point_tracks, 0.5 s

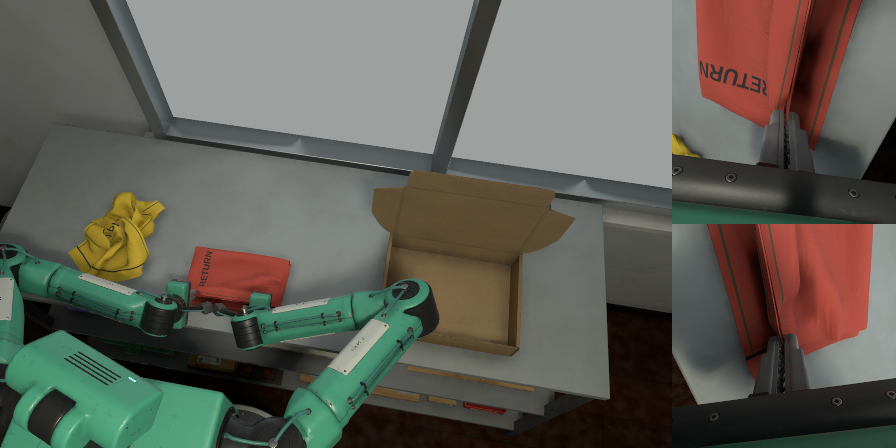R -180 212 1495, 7 -12 99, 12 -98 -13, 3. L -381 184 1507, 9 -12 99, -12 98 13, 2. Base. Camera 1457, 0 -45 -89
0: (256.3, 317.6, 1.376)
1: (265.2, 308.8, 1.496)
2: (266.1, 300.2, 1.493)
10: (172.7, 305.5, 1.389)
11: (189.2, 297.5, 1.509)
12: (190.0, 289.3, 1.506)
base: (0.000, 0.000, 0.000)

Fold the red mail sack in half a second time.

0: (256.3, 317.6, 1.376)
1: (264.7, 313.0, 1.498)
2: (266.6, 295.9, 1.492)
10: (172.4, 305.4, 1.388)
11: (188.5, 302.2, 1.510)
12: (190.2, 284.5, 1.504)
